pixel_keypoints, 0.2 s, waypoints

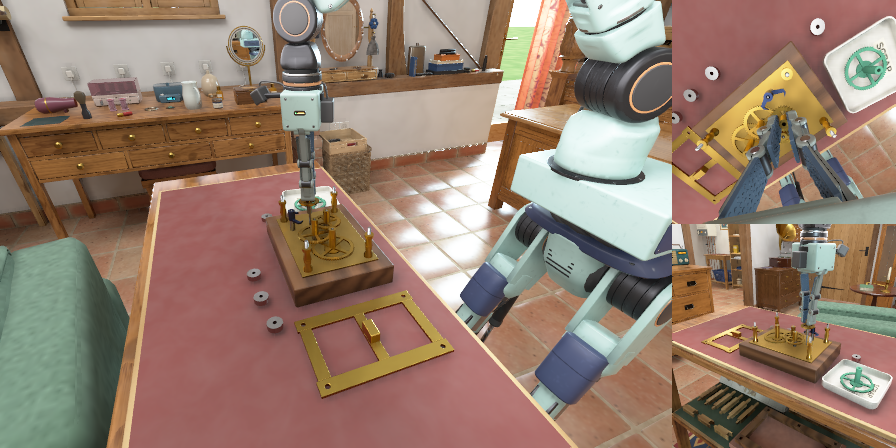R -53 -69 671, 1 86 52, 5 -52 86, 12. Base. Camera 428, -1 -86 -52

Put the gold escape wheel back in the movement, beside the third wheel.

R468356503470453506472445499
